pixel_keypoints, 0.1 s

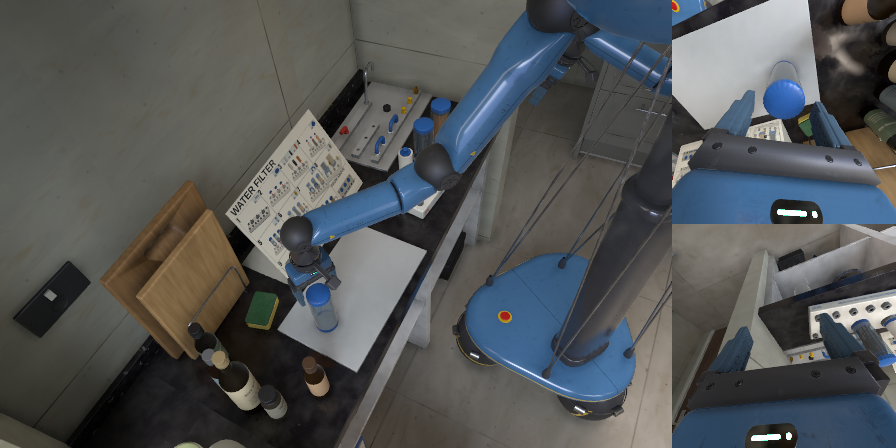R 590 -383 1459, -10 45 89, -61 68 -41, 94. L -46 156 1215, 14 60 79, -84 49 -23, 78. Base. Camera 1988, -13 -60 -79

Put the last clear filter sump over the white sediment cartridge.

R725253500 L472562513 B500500500
